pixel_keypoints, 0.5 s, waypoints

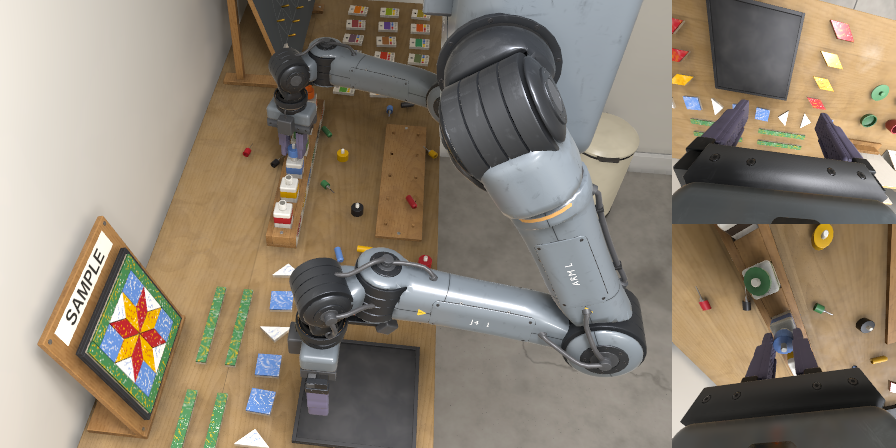R -93 -165 1517, -1 67 74, 95 23 -20, 26. L -19 225 1023, 0 67 74, -11 74 -67, 94. Base. Camera 1119, 0 -67 -74

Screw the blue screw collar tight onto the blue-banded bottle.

R455326502453388500462391504 L485658500 B500500500
